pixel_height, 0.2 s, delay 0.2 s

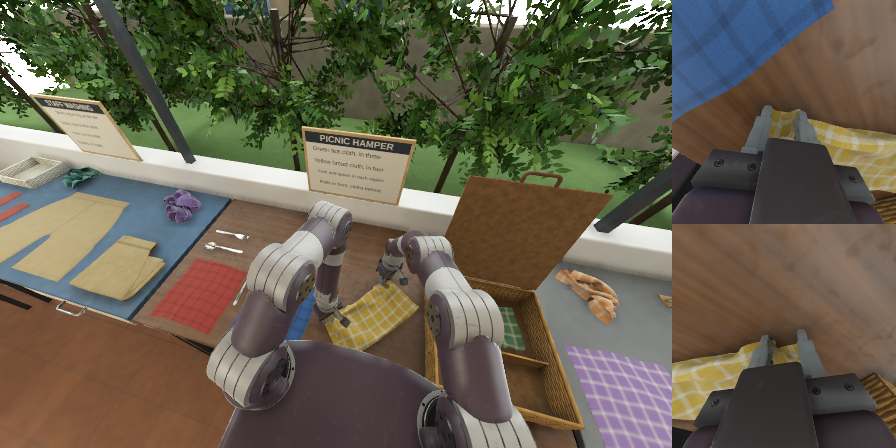R 210 868 463, -1 100 0, 85 1 53, 37. L -28 868 307, 1 100 1, 85 -2 53, 35. Base. Head 15 48. Camera 883, 0 74 67, 100 0 0

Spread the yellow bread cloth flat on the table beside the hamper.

R386277018500500500499 L326316017500500501503
